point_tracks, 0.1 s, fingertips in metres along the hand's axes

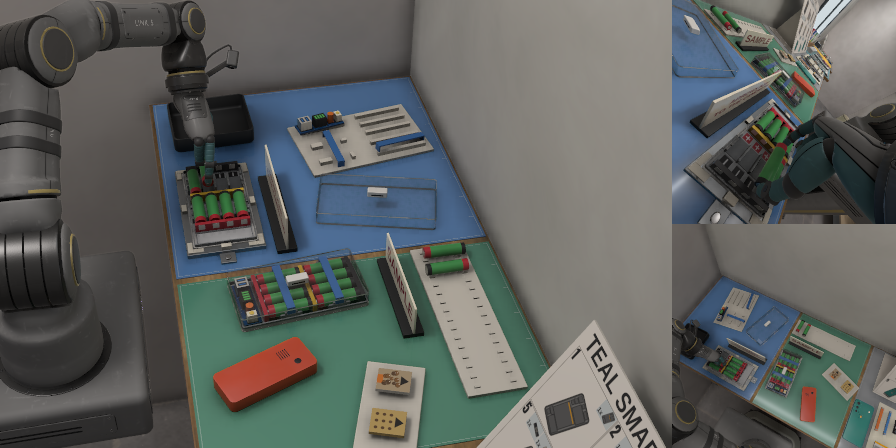R -202 -92 1606, -1 75 66, 21 64 -74, 40, tips 13 4 104, 12 75 105, 6 37 55. Base. Camera 1043, 1 -75 -66
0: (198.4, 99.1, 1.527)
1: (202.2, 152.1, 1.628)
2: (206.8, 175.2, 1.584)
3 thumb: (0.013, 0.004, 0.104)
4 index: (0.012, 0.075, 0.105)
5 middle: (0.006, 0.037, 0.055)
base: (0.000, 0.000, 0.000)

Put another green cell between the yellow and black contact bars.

0: (199.1, 99.7, 1.536)
1: (203.7, 157.8, 1.628)
2: (206.8, 174.2, 1.593)
3 thumb: (0.013, 0.011, 0.104)
4 index: (0.013, 0.068, 0.105)
